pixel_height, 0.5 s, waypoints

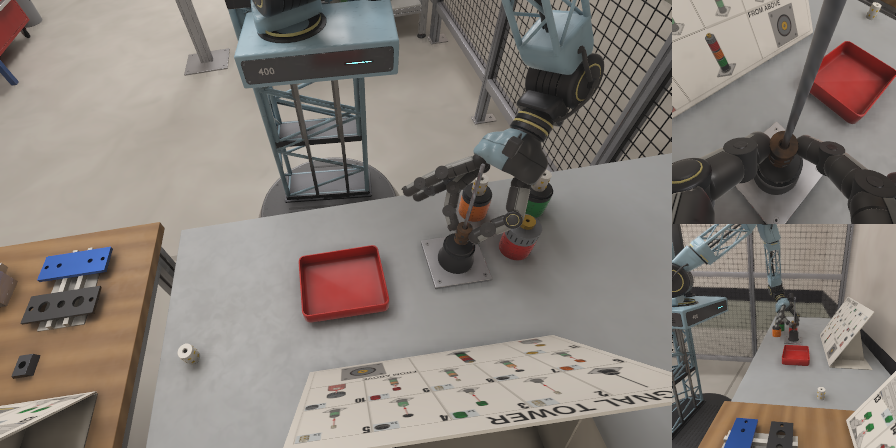R 177 551 393, -54 64 -54, -75 -7 66, 20, tips 0 -23 176, 30 115 165, 0 20 178, -30 110 169. Camera 664, -8 80 60, 100 10 0

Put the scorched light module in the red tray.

R480177233500500499485t500509497i500485510m500484494r500493504
